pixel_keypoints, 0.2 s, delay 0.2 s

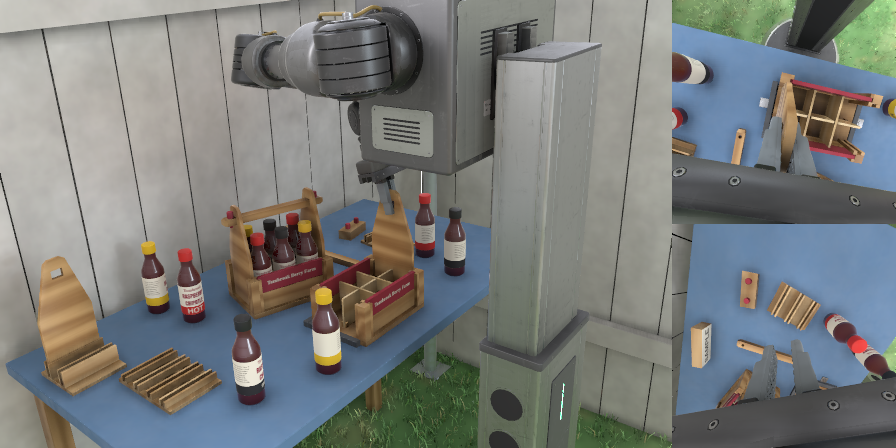R 104 -210 1744, 6 93 37, 99 -1 -14, 18. L 123 -35 1450, 25 95 20, -66 32 -68, 8. Base. Camera 741, -5 -93 -37

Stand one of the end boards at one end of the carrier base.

R537314501532381501546381501 L542412506552491509558487505 B500500500
